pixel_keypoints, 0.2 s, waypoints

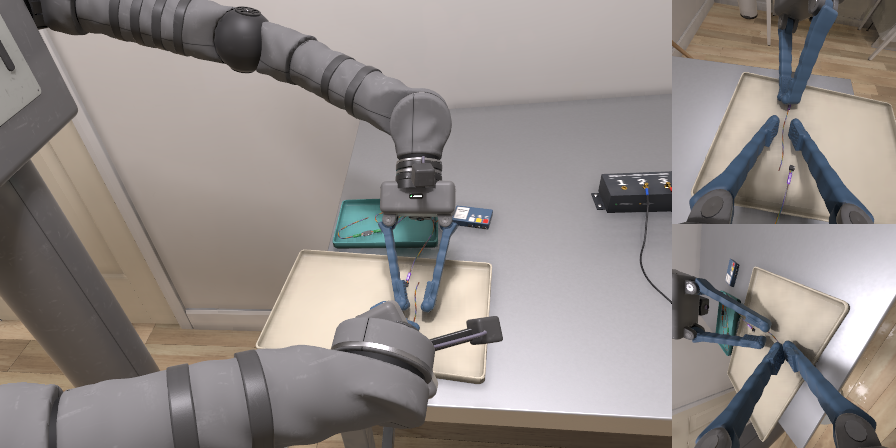R 93 145 648, 24 10 97, 44 88 -20, 0. L 108 104 691, -4 99 -9, -96 -2 26, 16. Camera 548, -15 -77 -61

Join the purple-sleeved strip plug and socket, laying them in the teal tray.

R560690502568659502575681502 L580483499
